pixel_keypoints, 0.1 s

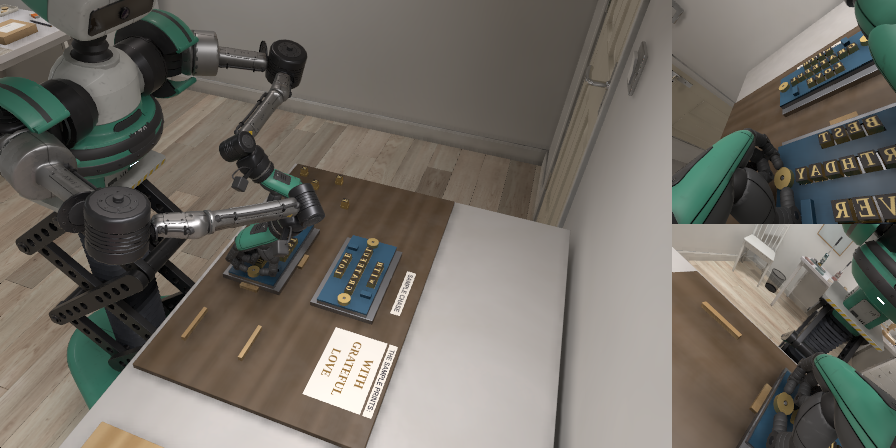R -172 103 1126, -6 76 64, -97 -19 13, 13, tips 17 26 107, 18 65 108, 6 44 74, -10 40 66, -22 39 59. L -104 -3 1259, 1 77 63, -100 -1 3, 13, tips 17 -27 106, 17 -66 108, 6 -44 74, -10 -40 66, -21 -39 59. Base. Camera 832, 3 -77 -63

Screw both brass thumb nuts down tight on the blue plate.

R415507500422573501413570499t501517493i503484491m500500497r500500497l501500497 L451433500451496500459497500t502482493i504519490m500500497r500500497l501500497 B500500500
